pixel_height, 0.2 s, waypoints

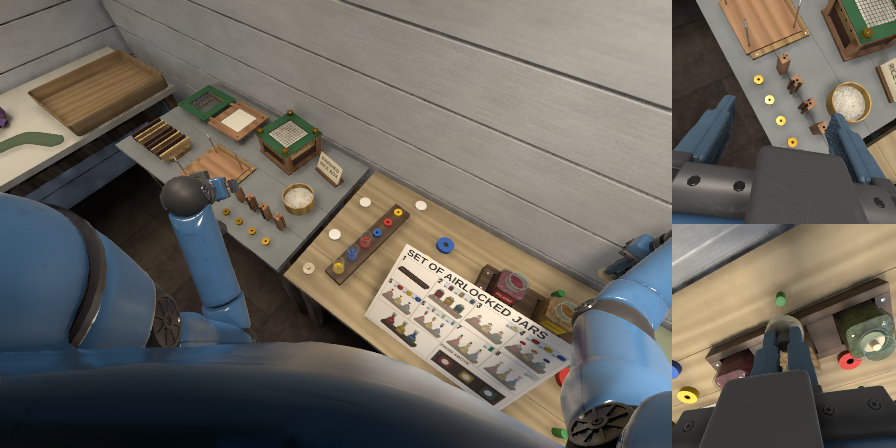R 727 675 252, 1 100 1, 63 0 -78, 13. L -316 570 440, -19 74 64, 96 0 28, 94. Base. Camera 887, 0 86 51, 100 0 0

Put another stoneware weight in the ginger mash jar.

R615271212500500500496 L214189317 B499502500
